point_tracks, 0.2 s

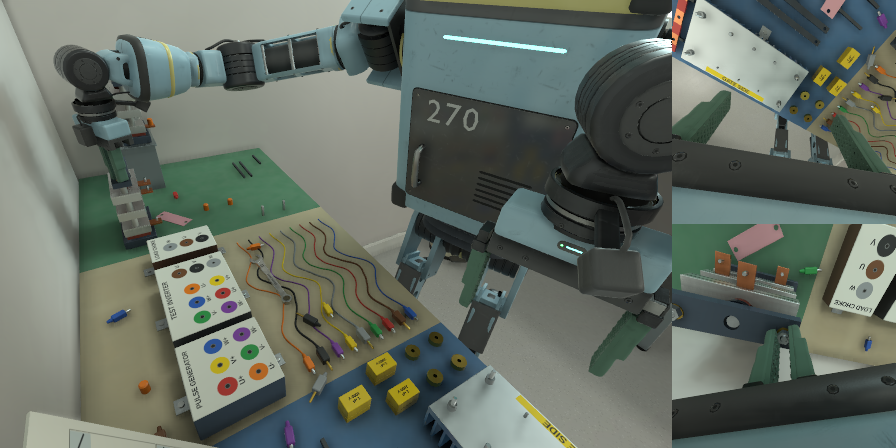R -460 -105 735, -4 83 56, 85 33 -42, 12. L 187 96 336, -4 82 56, -78 -38 50, 110. Base. Camera 529, 4 -82 -56
0: (98.0, 116.6, 0.667)
1: (113.2, 171.2, 0.742)
2: (122.0, 175.2, 0.728)
10: (583.9, 219.4, 0.268)
11: (464.0, 290.1, 0.369)
12: (607.0, 361.5, 0.304)
base: (0.000, 0.000, 0.000)

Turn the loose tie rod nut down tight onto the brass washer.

0: (97.6, 115.5, 0.666)
1: (114.5, 171.1, 0.738)
2: (120.0, 173.6, 0.730)
10: (584.1, 219.6, 0.268)
11: (464.1, 290.2, 0.369)
12: (607.2, 361.7, 0.304)
